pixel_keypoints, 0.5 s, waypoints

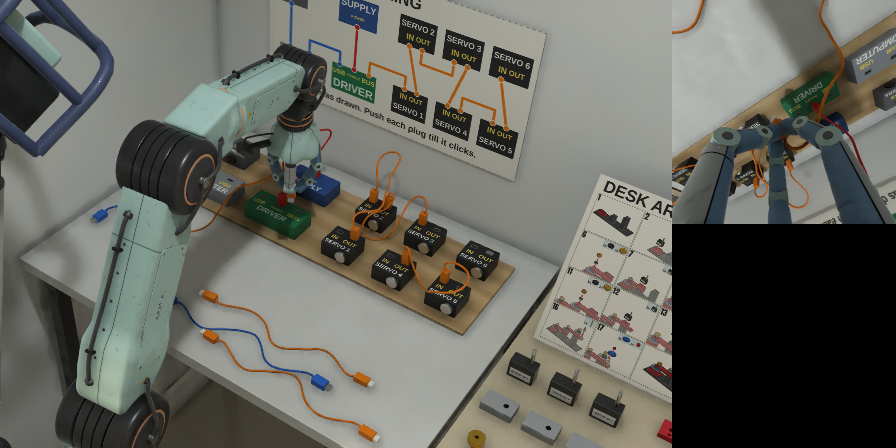R -77 -72 1641, -6 66 75, 11 -74 66, 8, tips 0 -11 142, 11 -3 145, -12 -5 144. Base. Camera 1152, 5 -77 -64

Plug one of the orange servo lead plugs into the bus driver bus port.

R455382523459446533466420531t500510494i467492475m534494476 B500500500
